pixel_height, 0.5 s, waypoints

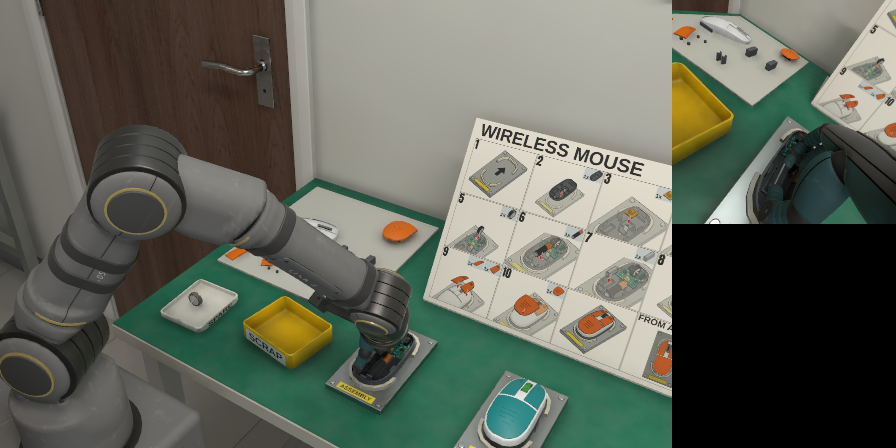R 30 735 754, -30 95 3, 54 15 83, 13, tips 14 21 91, 15 55 92, 5 37 54. Base. Camera 756, -1 55 83, 100 2 0

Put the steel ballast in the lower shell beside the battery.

R369361016499500499487t500502499i501495498m500500500 B500500500
